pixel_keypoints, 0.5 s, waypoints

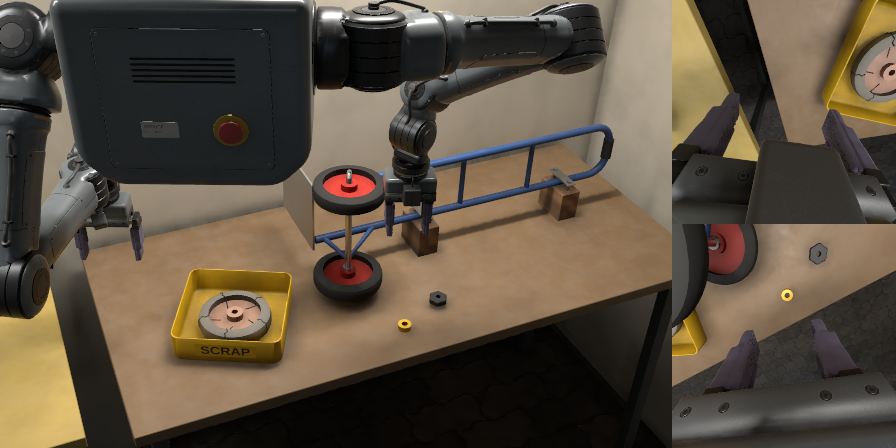R 137 6 1707, 0 82 58, 100 -2 4, 58. L -429 52 1691, 0 81 58, 100 1 -1, 94. Base. Camera 1242, 0 -81 -58

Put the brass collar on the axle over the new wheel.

R571557559548626557587626556 L267462500 B500500500
